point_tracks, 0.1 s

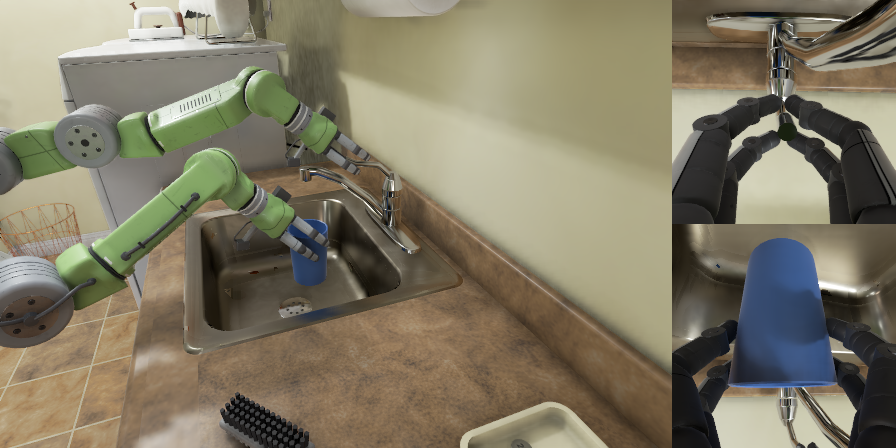R -60 34 805, 57 47 68, -57 -37 74, 69, tips 19 -44 147, 18 41 146, -18 41 146, -18 -44 146. L 48 -138 840, 75 43 50, -30 -44 84, 2, tips 18 8 147, 18 -10 147, -18 -10 147, -18 10 147. Camera 1386, -3 -88 -48
0: (266.9, 211.3, 0.724)
1: (317.6, 248.1, 0.772)
2: (296.0, 231.0, 0.837)
3: (0.019, -0.044, 0.147)
4: (0.018, 0.041, 0.146)
5: (-0.018, 0.041, 0.146)
6: (-0.018, -0.044, 0.146)
10: (314.3, 129.8, 0.780)
11: (355.1, 158.5, 0.850)
12: (358.7, 161.6, 0.831)
13: (0.018, 0.008, 0.147)
14: (0.018, -0.010, 0.147)
15: (-0.018, -0.010, 0.147)
16: (-0.018, 0.010, 0.147)

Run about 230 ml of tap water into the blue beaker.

0: (267.1, 219.3, 0.769)
1: (312.7, 250.4, 0.829)
2: (293.9, 237.2, 0.881)
3: (0.018, -0.028, 0.145)
4: (0.018, 0.016, 0.143)
5: (-0.018, 0.017, 0.143)
6: (-0.018, -0.019, 0.142)
10: (314.4, 129.9, 0.780)
11: (355.4, 158.7, 0.848)
12: (358.6, 161.5, 0.832)
13: (0.018, 0.005, 0.147)
14: (0.018, -0.004, 0.147)
15: (-0.018, -0.004, 0.147)
16: (-0.018, 0.004, 0.147)
